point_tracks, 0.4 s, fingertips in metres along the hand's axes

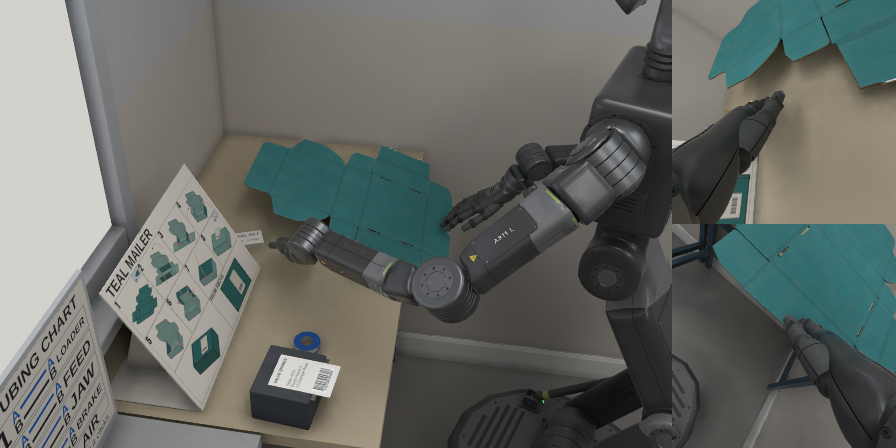R 376 22 1869, 7 81 58, -99 1 11, 30, tips 55 104 74, 27 143 97, 4 154 100, -17 145 98, -40 123 85. L -87 121 1640, -20 78 59, 15 62 -77, 29, tips 56 -104 74, 26 -142 99, 4 -153 102, -18 -145 98, -40 -121 88. Base. Camera 1901, 1 -81 -59
0: (487.0, 191.8, 1.799)
1: (495.1, 231.6, 1.867)
2: (474.8, 231.8, 1.872)
3 thumb: (0.055, 0.104, 0.074)
4 index: (0.027, 0.143, 0.097)
5 middle: (0.004, 0.154, 0.100)
6 ring: (-0.017, 0.145, 0.098)
7 little: (-0.040, 0.123, 0.085)
10: (304.8, 236.0, 1.569)
11: (296.6, 285.6, 1.621)
12: (294.1, 270.5, 1.659)
13 thumb: (0.056, -0.104, 0.074)
14 index: (0.026, -0.142, 0.099)
15 middle: (0.004, -0.153, 0.102)
16 ring: (-0.018, -0.145, 0.098)
17 little: (-0.040, -0.121, 0.088)
base: (0.000, 0.000, 0.000)

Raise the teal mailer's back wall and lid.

0: (486.8, 192.1, 1.800)
1: (494.8, 231.8, 1.867)
2: (474.9, 232.1, 1.873)
5 middle: (0.004, 0.153, 0.102)
7 little: (-0.040, 0.122, 0.085)
10: (305.8, 234.5, 1.605)
11: (296.1, 280.6, 1.665)
12: (294.3, 264.6, 1.700)
14 index: (0.026, -0.144, 0.096)
16 ring: (-0.018, -0.145, 0.097)
17 little: (-0.040, -0.120, 0.088)
